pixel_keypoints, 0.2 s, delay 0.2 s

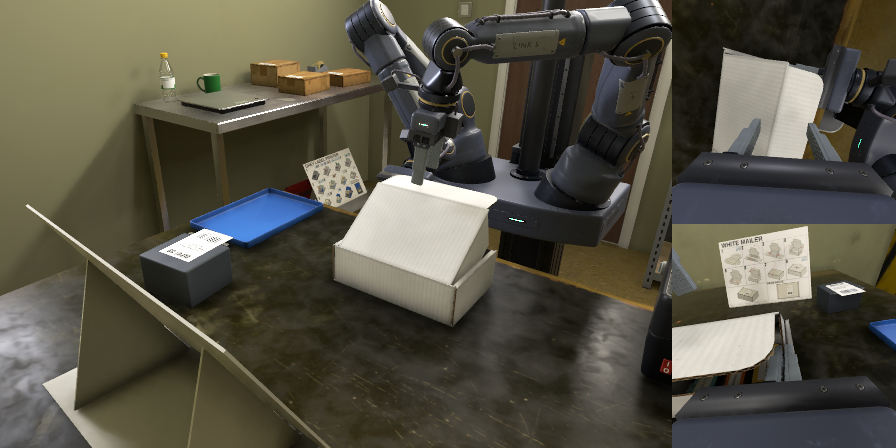R 90 -28 1040, -59 60 -54, -77 -22 60, 2. L 163 -99 948, -6 83 56, 49 -46 74, 66. Base. Camera 515, -1 -91 -42

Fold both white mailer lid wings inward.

R573427502550480497536474505 L574355521582422523558455538 B500500500
